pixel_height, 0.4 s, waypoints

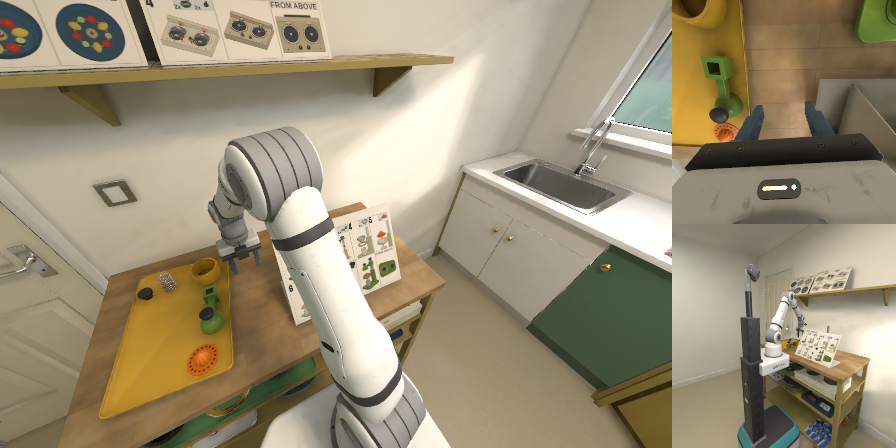R -286 572 490, -1 100 2, 86 0 51, 59. Base. Camera 726, 0 63 78, 100 0 0

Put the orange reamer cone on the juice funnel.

R214309123498499500500 B500500500
